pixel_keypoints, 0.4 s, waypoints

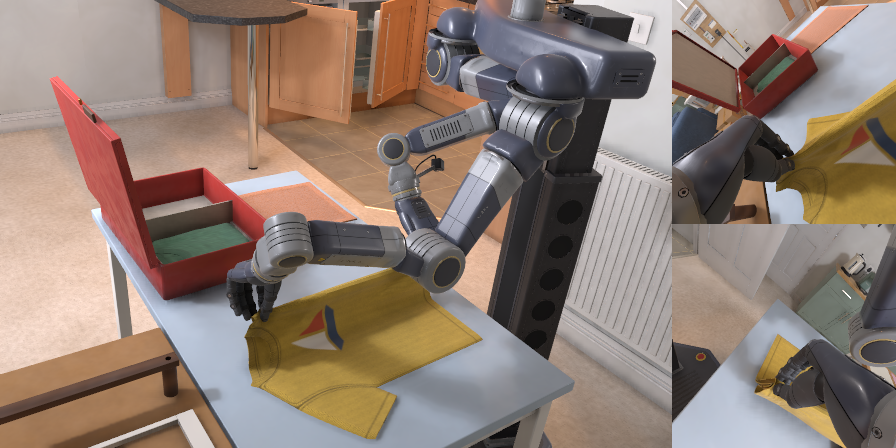R 180 78 1314, -6 87 48, 54 43 -72, 0, tips 15 38 125, 20 51 126, 6 49 126, -12 47 122, -28 49 109. L -131 154 1121, -6 88 47, 53 43 -73, 0, tips 16 -38 125, 21 -53 126, 3 -51 125, -12 -47 122, -28 -49 109. Base. Camera 776, 6 -88 -48

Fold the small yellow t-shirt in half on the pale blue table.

R593478500t504538481i499481491m499488493r500500500l500501500 L436531472438626472431615476t504461480i497524489m502510495r500499500l500499500
